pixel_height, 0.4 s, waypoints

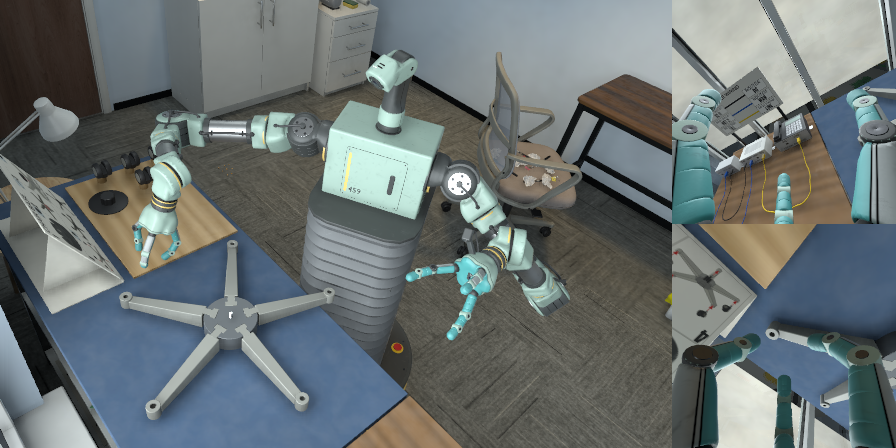R -351 1028 978, -25 95 -20, 81 9 -58, 60, tips 0 -38 147, 33 19 147, -33 19 147. L 315 804 708, -73 8 -68, -68 4 73, 142, tips 0 82 147, 71 -41 147, -71 -41 147. Base. Camera 1172, 8 66 75, 99 -12 0

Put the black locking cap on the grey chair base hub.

R150254145501500501499t500500500i500500500m500500500 L444302365500500500500m500500500 B496492464
